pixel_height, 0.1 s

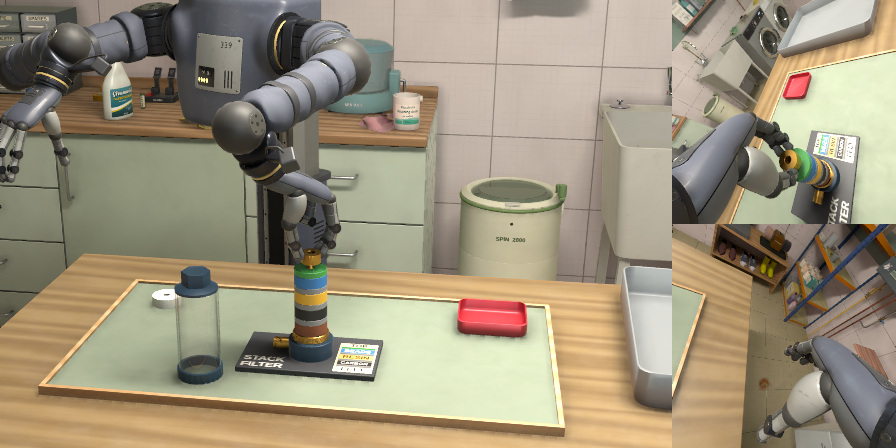R -509 452 1604, 0 100 0, -58 0 -81, 96, tips 15 -12 123, 21 106 124, 4 106 125, -13 107 122, -28 104 102. L -37 506 1349, 0 100 0, -83 0 -56, 23, tips 15 -28 124, 24 -66 125, 6 -65 125, -10 -43 56, -22 -42 51. Base. Camera 693, 0 33 95, 100 0 0

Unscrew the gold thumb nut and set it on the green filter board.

R036166241 L310248189501500500485t503484496i499507498m500507498r500500500l500500500 B500500500
